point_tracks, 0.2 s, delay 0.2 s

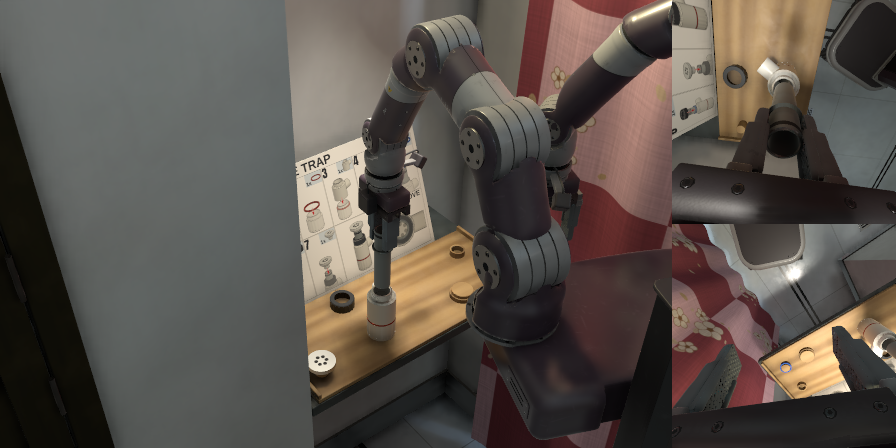R 342 19 1363, 3 80 61, -98 15 -15, 94. L 88 25 1492, 2 79 61, 53 51 -68, 31. Base. Camera 1182, -2 -79 -61
0: (546.2, 175.1, 1.290)
1: (568.3, 229.0, 1.372)
2: (505.0, 238.9, 1.355)
10: (383.3, 183.2, 1.419)
11: (390.3, 243.5, 1.475)
12: (374.5, 229.2, 1.510)
base: (0.000, 0.000, 0.000)

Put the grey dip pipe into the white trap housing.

0: (546.4, 175.2, 1.290)
1: (568.4, 229.1, 1.371)
2: (505.2, 239.0, 1.354)
10: (384.0, 186.3, 1.424)
11: (389.3, 244.8, 1.483)
12: (376.8, 233.4, 1.511)
